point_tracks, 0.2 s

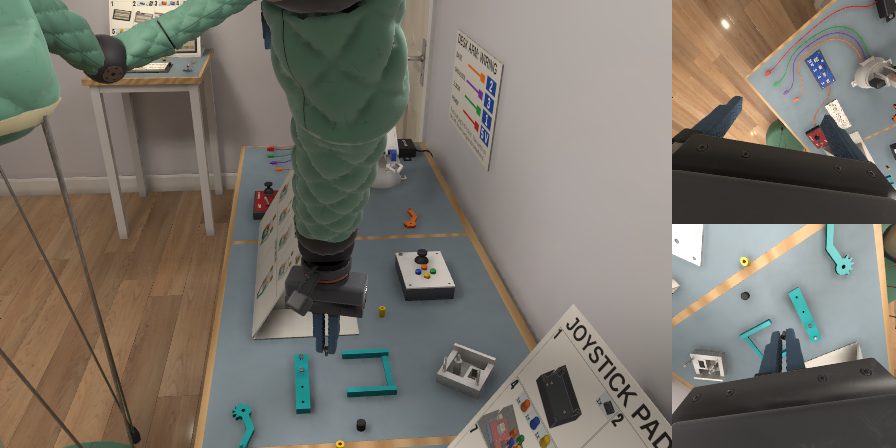R -14 179 892, -1 87 49, -98 -10 16, 7. L -149 -486 1645, 0 86 50, 70 36 -62, 110. Base. Camera 1503, 0 -87 -49
0: (325.4, 276.2, 0.833)
1: (334.5, 343.5, 0.890)
2: (316.6, 341.1, 0.894)
10: (278.8, 1.8, 1.585)
11: (296.6, 51.5, 1.605)
12: (266.3, 43.4, 1.685)
base: (0.000, 0.000, 0.000)

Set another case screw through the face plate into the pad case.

0: (343.5, 277.2, 0.830)
1: (348.8, 343.1, 0.890)
2: (335.5, 343.8, 0.888)
10: (279.0, 1.8, 1.585)
11: (296.8, 51.6, 1.605)
12: (266.4, 43.4, 1.685)
